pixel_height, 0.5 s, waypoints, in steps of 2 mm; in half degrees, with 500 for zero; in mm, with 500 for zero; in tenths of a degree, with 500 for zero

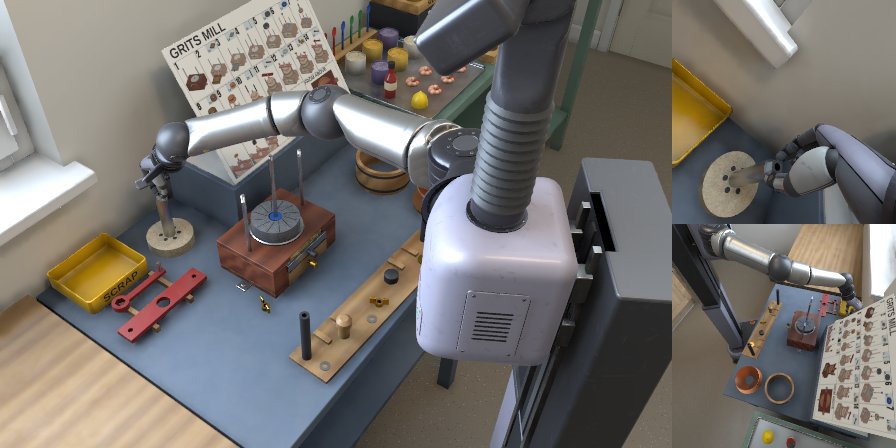R -365 894 1040, 0 100 1, -68 -1 73, 10, tips 13 24 105, 13 55 105, 5 37 62, -8 34 56. Base. Camera 1795, 0 69 73, 100 1 0

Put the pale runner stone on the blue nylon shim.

R158192451500500500490t503534484i506467484m500500497r500500497 B500500500
